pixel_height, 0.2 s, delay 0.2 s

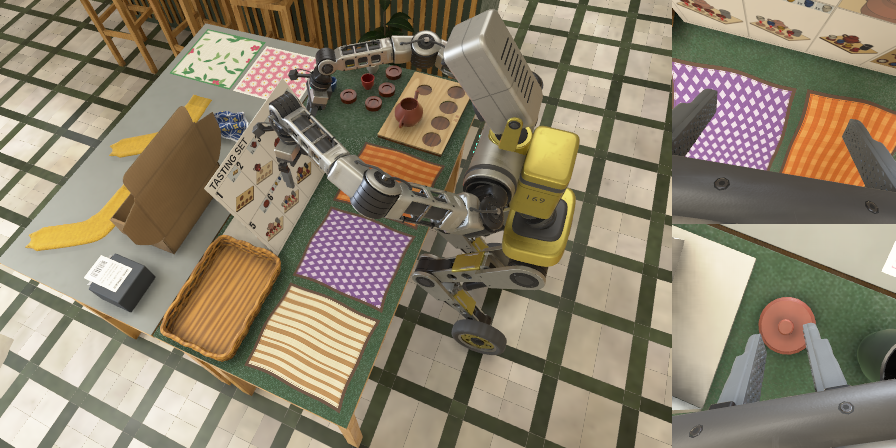R -195 1120 1117, -37 93 -6, -17 0 99, 34. L -187 966 774, 0 100 0, 41 0 91, 110. Base. Camera 1186, -8 85 52, 100 10 0

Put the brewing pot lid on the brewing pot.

R308115055500500500500 B500500500
